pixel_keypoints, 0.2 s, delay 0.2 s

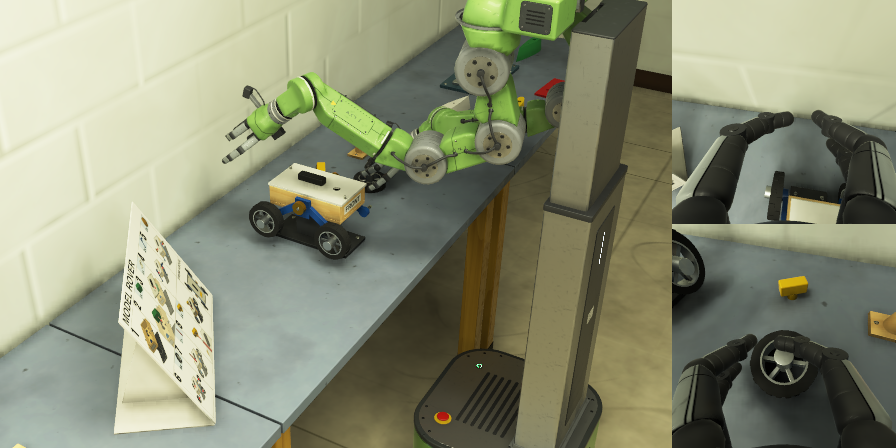R 97 -144 2597, -75 47 46, 19 -52 83, 19, tips 18 -37 147, 18 -3 139, -18 61 147, -18 -61 147. L -242 -196 2274, -70 39 60, 39 -49 78, 19, tips 18 38 146, 18 2 139, -18 -61 146, -18 61 147. Base. Camera 1293, 0 -85 -53

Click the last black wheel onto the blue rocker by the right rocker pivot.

R567393503t500499500i500501500m500500500r500500500 L432343500404370501394383499t500500500i500500500m500499500r500500500 B500500500
